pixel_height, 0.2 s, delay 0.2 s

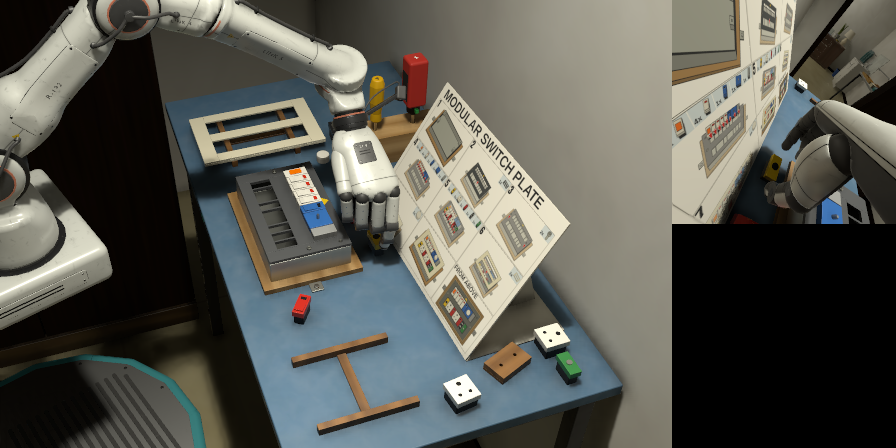R 69 1096 1198, 1 100 -4, 32 -4 -94, 39, tips 21 24 177, 21 108 178, 9 62 105, -14 57 94, -31 55 84. Base. Camera 1155, 0 67 74, 100 1 0

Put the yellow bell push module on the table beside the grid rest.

R376229051500500499495t500505500i500496500m500500500r500500500l500500500 B500500500
